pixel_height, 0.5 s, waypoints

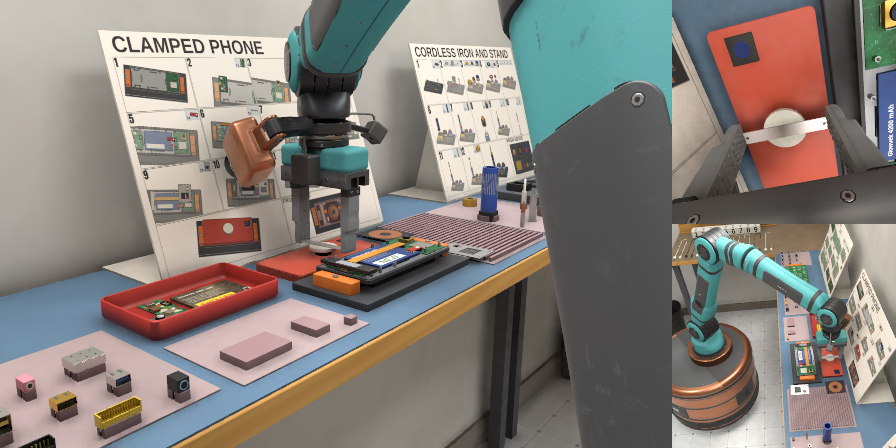R -16 217 801, 0 100 0, 76 0 -65, 69. Camera 248, 0 24 97, 100 1 0

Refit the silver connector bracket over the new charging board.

R334221062500500500493
